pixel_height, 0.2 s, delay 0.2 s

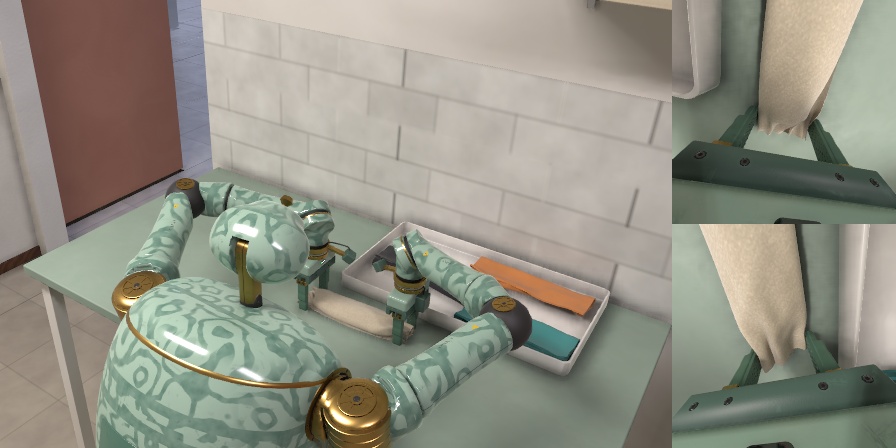R 175 959 1192, 0 100 0, 54 1 84, 57. L -29 959 1316, 0 100 0, -54 0 -84, 72. Base. Camera 972, 1 50 87, 100 -2 0

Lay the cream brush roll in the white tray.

R403331011499500501492 L313295011501500501490 B500500500
